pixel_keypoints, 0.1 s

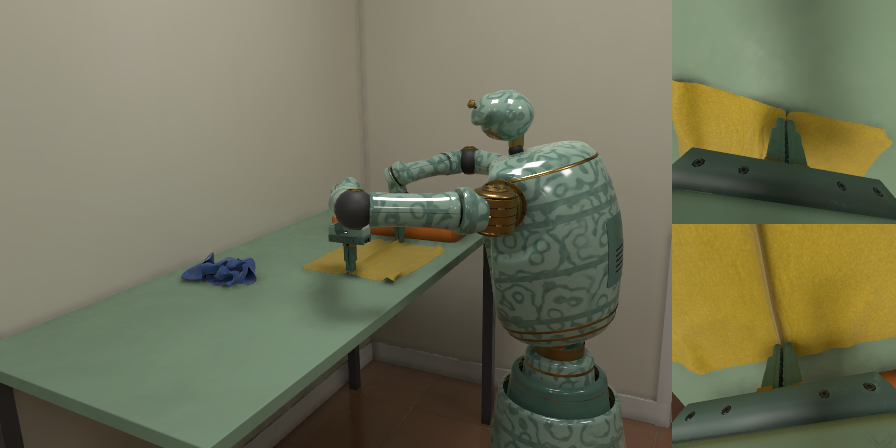R 207 48 1942, 5 97 25, -85 -9 52, 2. L 42 120 1686, 5 97 24, -85 -8 51, 2. Base. Camera 548, -5 -97 -24

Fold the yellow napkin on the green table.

R563451493566506495562505492 L514482492515544491518544494 B500500500
